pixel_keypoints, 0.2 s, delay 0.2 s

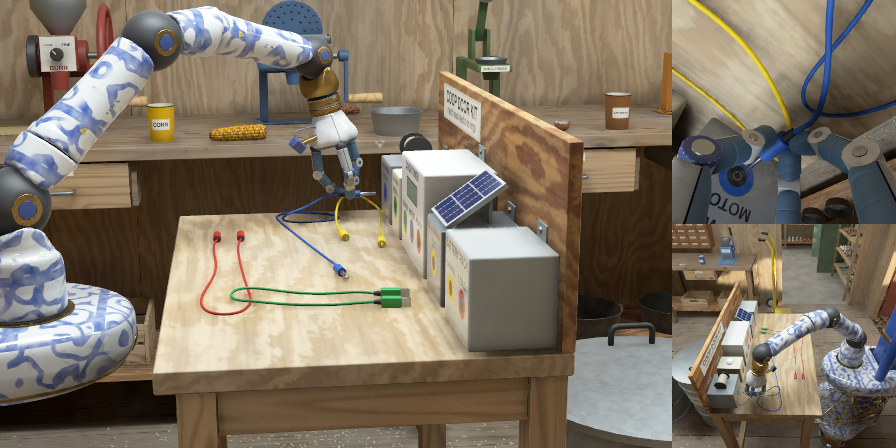R 20 -62 2050, 25 93 25, -27 -18 94, 8, tips 0 -15 146, 9 8 144, -4 8 143. Base. Camera 474, -1 -97 -23

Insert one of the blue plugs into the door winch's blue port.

R500352500517446501515444498t500514493i488490492m508490493 B500500500
